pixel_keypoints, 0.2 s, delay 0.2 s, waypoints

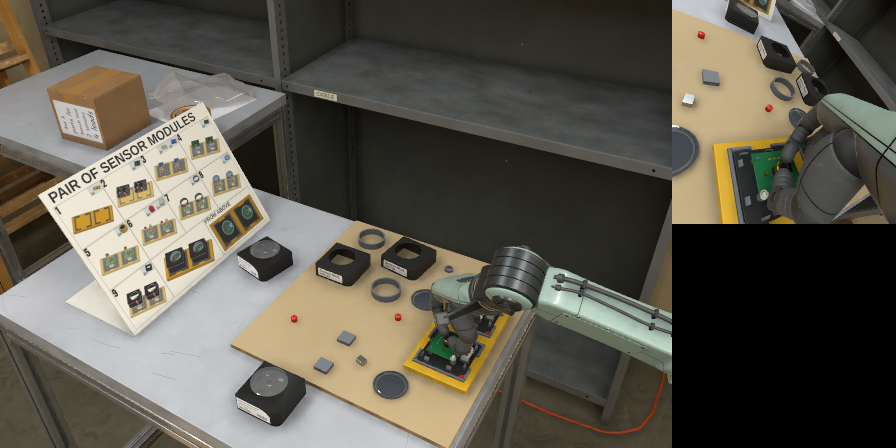R 192 196 1071, 2 82 58, -27 -55 79, 2, tips 22 40 128, 25 69 130, 8 54 76, -14 51 67. Base. Camera 829, -3 -82 -58

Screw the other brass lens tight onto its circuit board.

R618593500613679502613667498t502510496i501491495m500499501r500500500 B501500500
